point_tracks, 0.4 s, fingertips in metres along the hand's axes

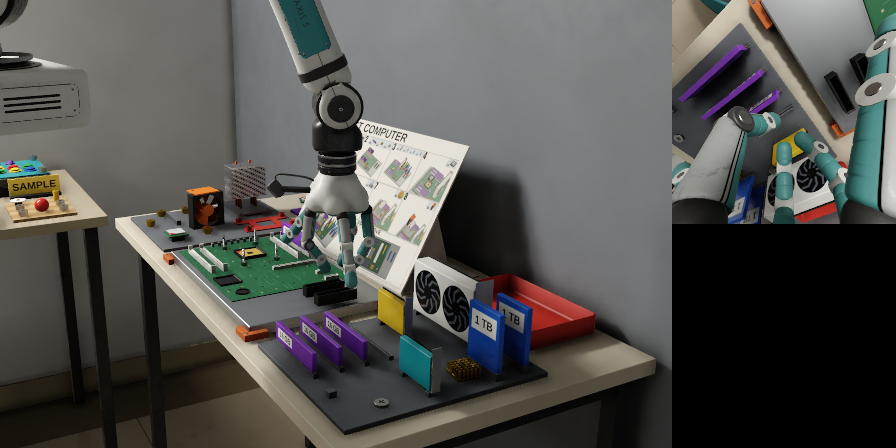R 2 61 1265, 0 95 30, 88 -14 45, 24, tips 0 -20 147, 112 -36 130, 12 16 146, -11 16 147, -112 -36 130. Base. Camera 555, 0 -96 -29
0: (336.1, 188.4, 1.229)
1: (323.9, 263.4, 1.256)
2: (348.0, 258.9, 1.275)
3 thumb: (0.000, -0.020, 0.147)
4 index: (0.112, -0.036, 0.130)
5 middle: (0.012, 0.016, 0.146)
6 ring: (-0.011, 0.016, 0.147)
7 little: (-0.112, -0.036, 0.130)
base: (0.000, 0.000, 0.000)

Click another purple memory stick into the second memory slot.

0: (345.2, 228.9, 1.184)
1: (332.5, 306.2, 1.209)
2: (357.5, 300.9, 1.229)
3 thumb: (0.000, -0.019, 0.147)
4 index: (0.113, -0.037, 0.128)
5 middle: (0.011, 0.016, 0.147)
6 ring: (-0.011, 0.015, 0.146)
7 little: (-0.113, -0.037, 0.128)
